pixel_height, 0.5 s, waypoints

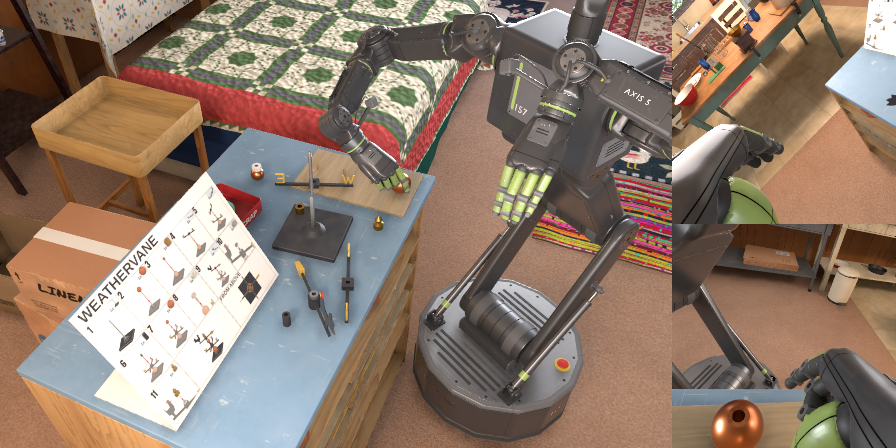R 135 987 1197, 33 91 27, 67 -2 -74, 56, tips 15 -2 125, 15 95 126, 6 44 74, -10 40 66, -22 39 60. L 298 669 778, 0 100 0, 59 0 81, 96, tips 15 12 123, 21 -106 124, 4 -106 125, -13 -107 122, -28 -104 102. Base. Camera 1059, -1 69 72, 100 1 0

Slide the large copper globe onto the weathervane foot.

R397173070504480498499t500500500i500500500m500500500r500500500l500500500 L515191390 B500500500
